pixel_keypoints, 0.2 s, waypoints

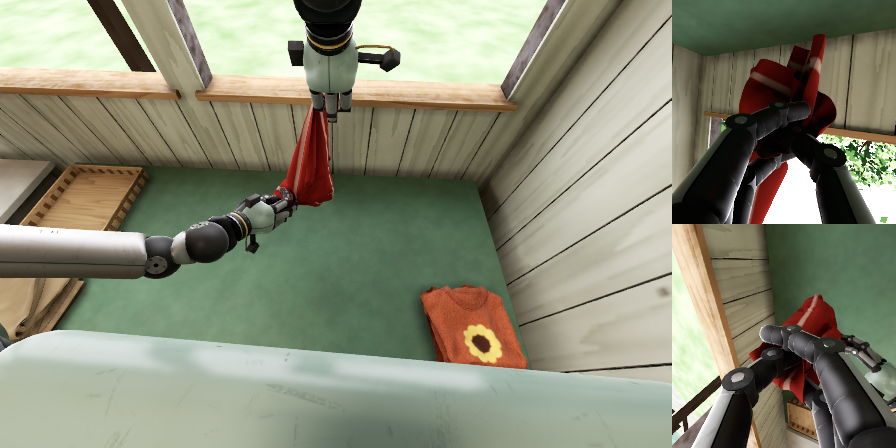R -5 -223 478, 2 12 99, -4 99 -12, 0, tips 0 9 139, 23 -11 140, 0 18 151, -23 -9 142. L -131 -61 665, 47 -41 78, -85 -43 29, 0, tips 0 -8 140, 23 13 139, 0 -20 152, -23 11 140. Base. Head 5 57. Camera 802, 0 -54 -84

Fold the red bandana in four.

R494241497497310497496325497t500512491i500500500m500469487r500495497 L414490500445461500451465500t500486488i500501500m500532487r500499500 B500500500 E500499
